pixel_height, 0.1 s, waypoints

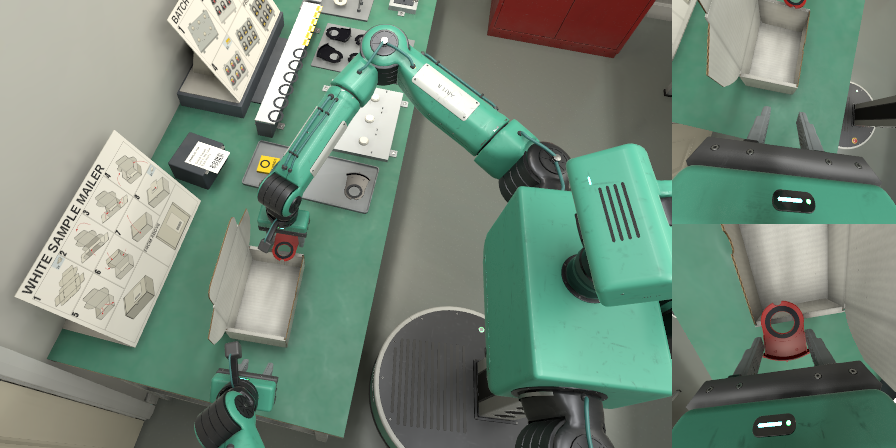R -96 1037 503, 0 100 0, -99 0 17, 62. L -135 964 182, 9 83 55, 99 -1 -14, 39. Base. Camera 1143, 2 88 47, 100 -2 0

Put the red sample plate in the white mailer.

R279258106499504500496 L256367179 B500500500
